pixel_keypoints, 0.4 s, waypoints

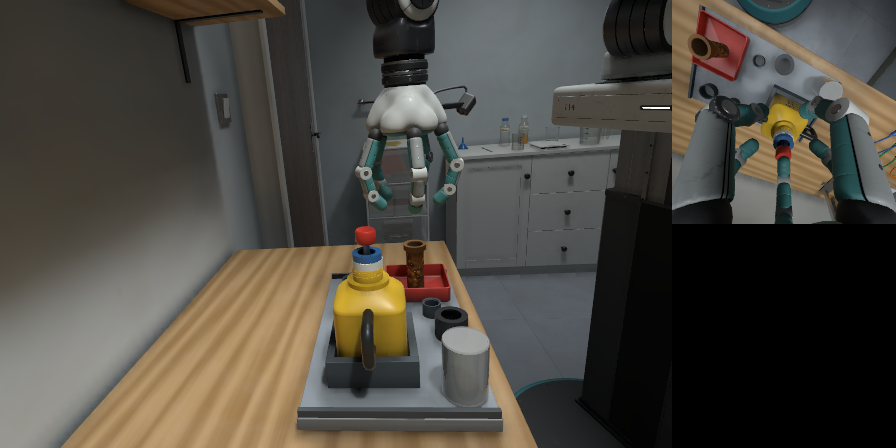R 102 -40 565, 8 95 30, -55 30 -78, 68, tips 0 -42 146, 40 -13 146, 24 34 146, -25 34 146, -39 -13 146. Camera 415, -9 -95 -30

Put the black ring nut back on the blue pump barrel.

R592358538590468548596496521t500501500i500500500m500500500r500500500l501501500
